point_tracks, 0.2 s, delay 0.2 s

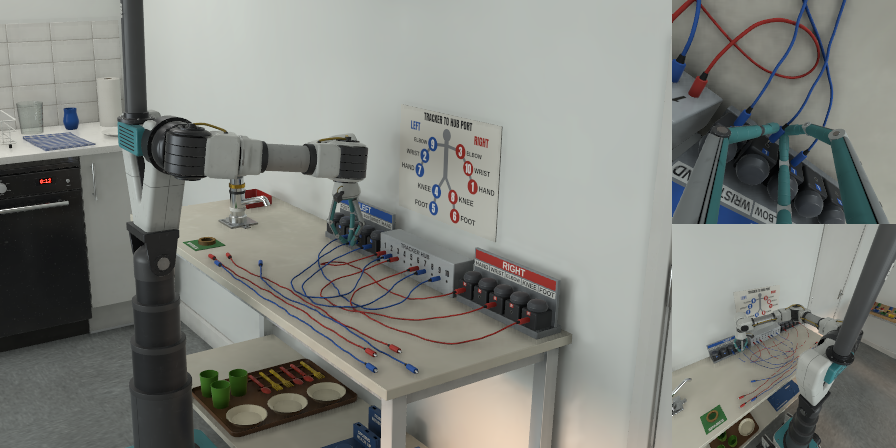R 38 51 2594, 5 92 38, -68 -25 69, 6, tips 0 -14 198, 5 4 197, -7 4 198. Base. Camera 838, 0 -96 -29
0: (346.0, 202.7, 2.548)
1: (351.0, 241.5, 2.584)
2: (344.9, 239.2, 2.603)
3: (0.000, -0.014, 0.198)
4: (0.005, 0.004, 0.197)
5: (-0.007, 0.004, 0.198)
base: (0.000, 0.000, 0.000)

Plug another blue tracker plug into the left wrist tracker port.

0: (346.7, 202.7, 2.548)
1: (355.5, 241.2, 2.585)
2: (346.0, 238.0, 2.612)
3: (0.000, 0.012, 0.187)
4: (-0.013, -0.015, 0.186)
5: (0.009, -0.013, 0.189)
